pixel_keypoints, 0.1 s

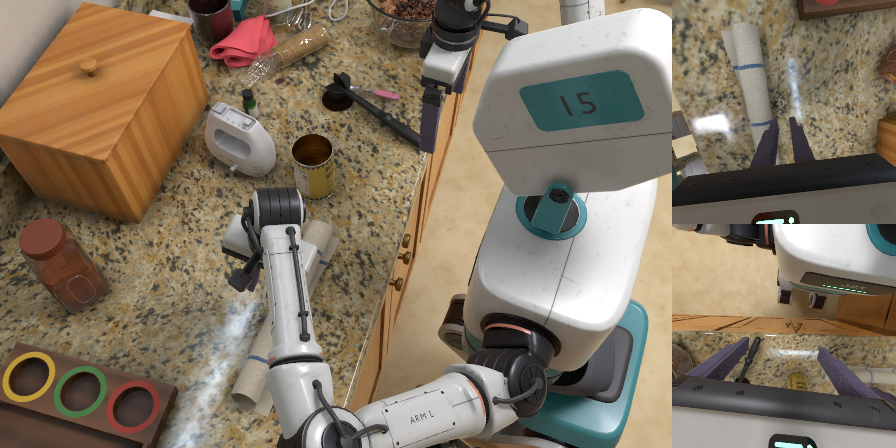R 174 -179 1081, 4 53 85, -42 78 -47, 128. L -119 101 1080, -17 46 87, -93 -38 2, 21. Base. Camera 1946, -4 -53 -85

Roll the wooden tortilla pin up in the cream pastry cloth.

L436548502417586502440600502
